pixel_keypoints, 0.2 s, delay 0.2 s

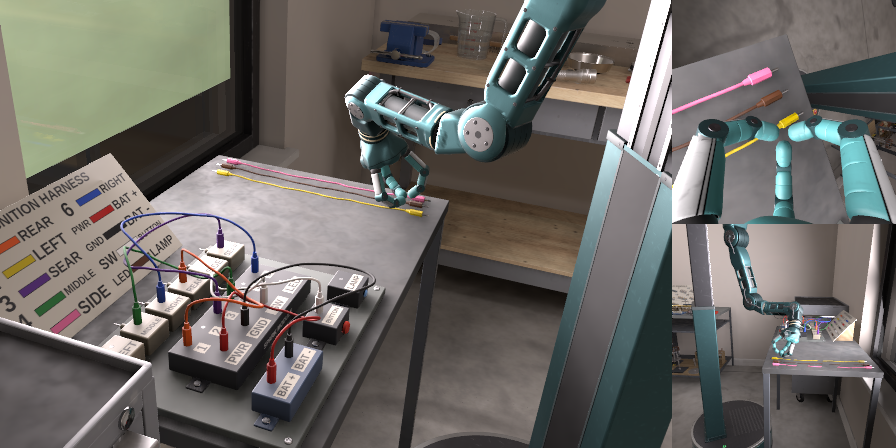R 142 -47 1347, 45 83 32, 27 21 -94, 13, tips 0 -15 137, 13 7 137, -13 8 137. Base. Camera 1397, 6 -89 -46

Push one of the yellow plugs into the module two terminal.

R550405505572479507579484503t500500500i500500500m501499500 B500500500
